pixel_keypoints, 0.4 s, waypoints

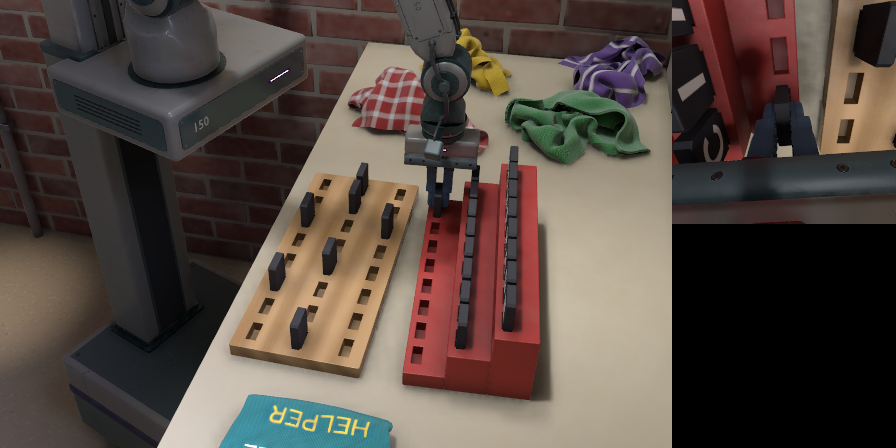R 166 -43 1304, 3 79 61, -98 -9 16, 11. Base. Camera 821, -3 -79 -61

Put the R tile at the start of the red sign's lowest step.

R605365501616461499585458502 B500500500
